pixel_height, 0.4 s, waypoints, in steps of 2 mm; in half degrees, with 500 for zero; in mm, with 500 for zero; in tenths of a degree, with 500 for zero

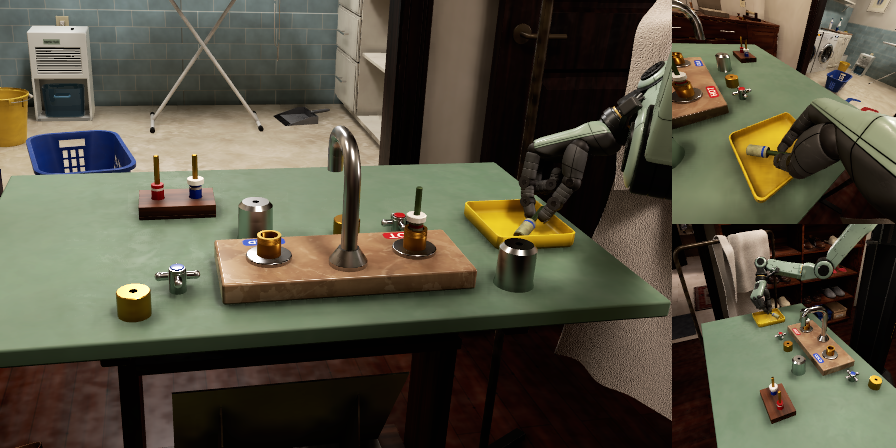R 343 440 1141, -27 91 -32, -75 1 66, 0, tips 19 45 148, 22 68 150, 8 53 76, -14 51 68. Base. Camera 1278, 2 39 92, 100 -4 0

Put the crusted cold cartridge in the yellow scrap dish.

R538212417501500499501t500499500i500501500m500500500r500499500 B500500500
